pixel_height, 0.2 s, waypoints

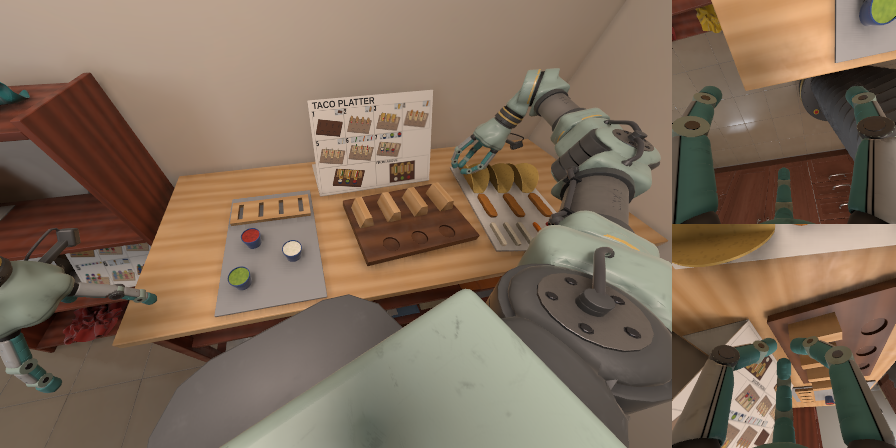R 397 427 591, -34 94 3, -53 -17 -83, 19, tips 0 -18 146, 15 8 147, -15 9 147. L -398 386 109, 0 100 0, 88 0 48, 142, tips 0 82 147, 71 -41 147, -71 -41 147. Base. Head -29 50. Camera 554, 0 77 64, 100 0 0

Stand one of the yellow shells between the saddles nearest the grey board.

R461165125500499501499t500500500i500500500m500500500 L092321168500500500500 B458413518
